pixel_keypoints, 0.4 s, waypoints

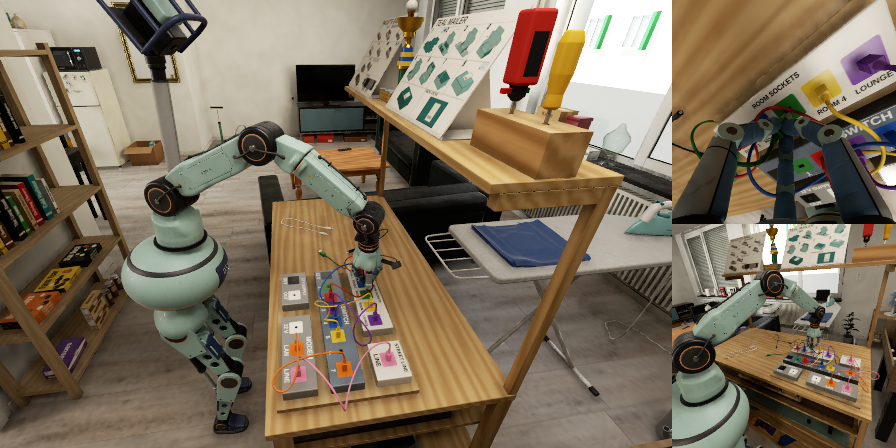R 99 186 1005, 3 80 60, -86 33 -39, 4, tips 0 -12 145, 6 3 143, -9 8 145. Base. Camera 1580, 0 -87 -50

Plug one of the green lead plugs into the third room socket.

R530548506532588503528590507t499514492i496498498m513483488 B500500500
